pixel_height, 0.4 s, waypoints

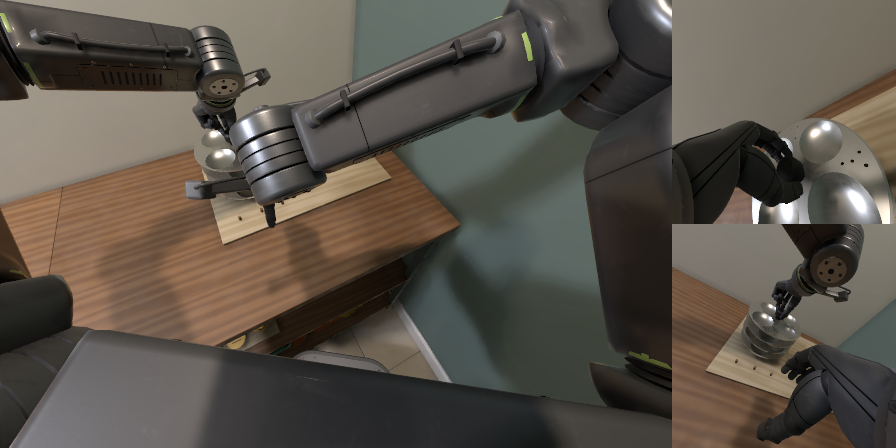R -110 319 253, -17 98 -4, -19 0 98, 64, tips 12 1 105, 18 77 105, 3 77 105, -11 78 102, -23 77 91. L -239 345 472, 0 100 0, 72 0 -70, 29, tips 13 -18 105, 20 -59 105, 5 -59 105, -8 -34 55, -18 -33 50. Base. Camera 502, 0 83 55, 100 0 0

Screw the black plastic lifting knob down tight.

R269202183500500500501t500500500m500500500r500500500l500502499 L230133157500500500482t501482496i499510498m499508497r500500497l500500498 B500500500
